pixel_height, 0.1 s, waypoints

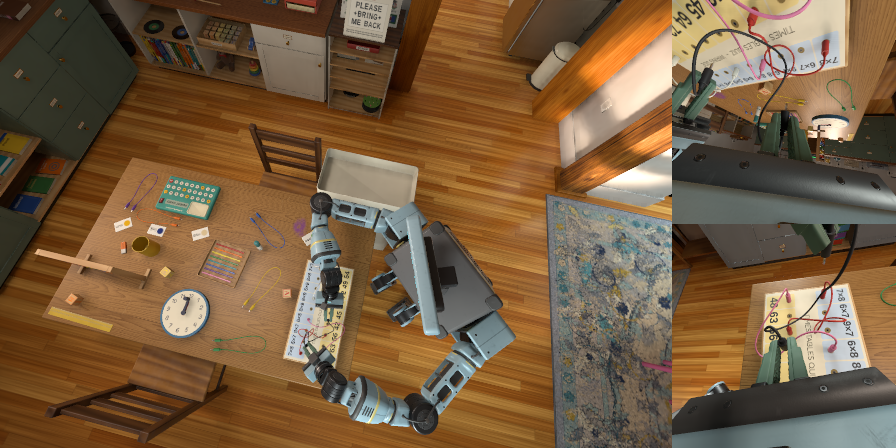R 11 1248 36, -4 71 -71, -100 0 6, 11. L -68 1201 -75, -47 71 52, -74 0 -67, 12. Base. Camera 1417, 3 94 34, 100 -4 0

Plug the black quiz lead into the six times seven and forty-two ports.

R327321104501501501489 L304344105500492500488 B500500500
